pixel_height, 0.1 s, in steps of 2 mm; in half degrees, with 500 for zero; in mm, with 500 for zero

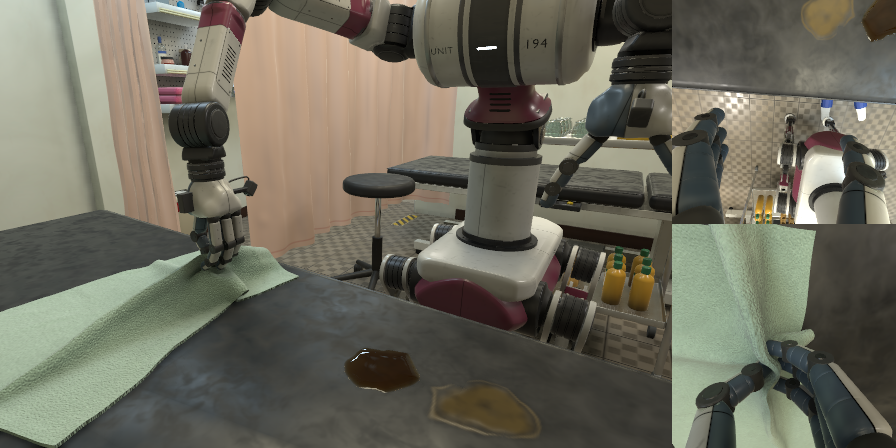R -208 272 651, 5 100 -3, 81 -6 -58, 2, tips 0 -20 142, 23 -12 141, 0 -1 146, -23 -11 141. L 356 133 495, 0 100 0, -81 0 58, 126, tips 0 76 145, 23 -74 147, 0 -74 147, -23 -74 147. Camera 908, 0 30 95, 100 1 0

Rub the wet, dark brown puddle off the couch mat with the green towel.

R237262323497500495498t500517493i500498498m500486493r500497498 L613204387500500500500
